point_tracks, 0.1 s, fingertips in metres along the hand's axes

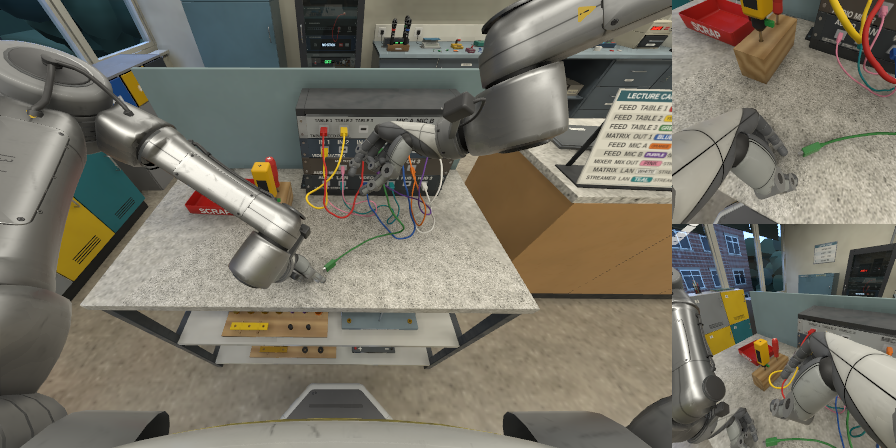R 43 -83 410, -60 63 49, -34 -76 56, 20, tips 14 25 134, 17 76 135, 7 46 80, -11 44 71. L -52 132 584, 63 52 58, 56 21 -80, 17, tips 15 -27 134, 16 -74 135, 7 -47 81, -11 -43 71. Base. Head 0 48. Camera 1413, 0 -67 -74
0: (408.5, 122.0, 0.352)
1: (362.9, 185.0, 0.399)
2: (354.3, 171.0, 0.421)
3 thumb: (0.014, 0.025, 0.134)
4 index: (0.017, 0.076, 0.135)
5 middle: (0.007, 0.046, 0.080)
6 ring: (-0.011, 0.044, 0.071)
10: (279.5, 253.5, 0.515)
11: (318.7, 276.5, 0.569)
12: (311.8, 271.0, 0.599)
13 thumb: (0.015, -0.027, 0.134)
14 index: (0.016, -0.074, 0.135)
15 middle: (0.007, -0.047, 0.081)
16 ring: (-0.011, -0.043, 0.071)
base: (0.000, 0.000, 0.000)
head: (0.001, 0.836)

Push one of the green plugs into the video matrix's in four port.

0: (409.3, 121.8, 0.352)
1: (363.6, 184.8, 0.399)
2: (354.9, 170.8, 0.421)
4 index: (0.017, 0.075, 0.135)
5 middle: (0.007, 0.047, 0.080)
10: (285.6, 256.9, 0.511)
11: (322.4, 273.6, 0.584)
12: (314.2, 266.9, 0.610)
13 thumb: (0.014, -0.026, 0.134)
15 middle: (0.006, -0.047, 0.081)
head: (0.001, 0.833)
